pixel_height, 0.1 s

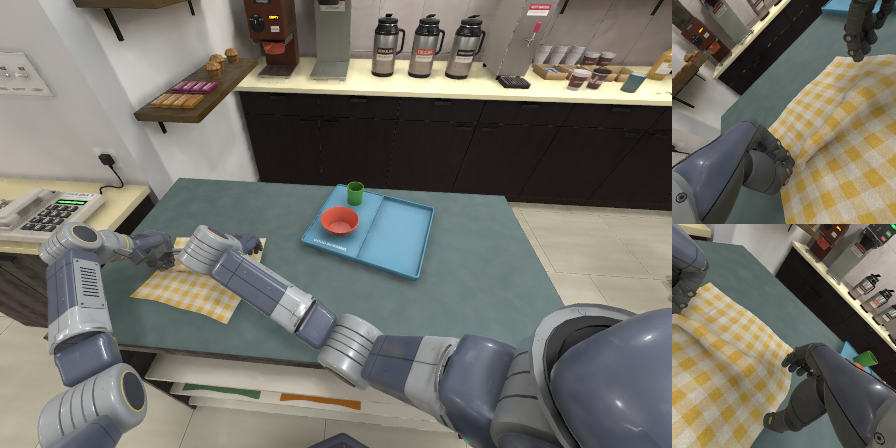R -240 565 414, 0 100 2, -2 -2 100, 72, tips 15 4 125, 21 90 126, 4 90 126, -13 91 122, -27 91 109. L -448 590 437, 0 100 2, -25 2 -97, 0, tips 13 -39 122, 21 -45 124, 3 -46 125, -12 -47 122, -28 -49 110. Base. Head -19 45. Camera 612, 0 71 70, 100 0 0

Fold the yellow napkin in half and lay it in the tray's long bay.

R241265039500503500499t500499500i500500500m500500500r500500500l500502499 L168262021t507467481i497520489m502510494r500499500l500500500
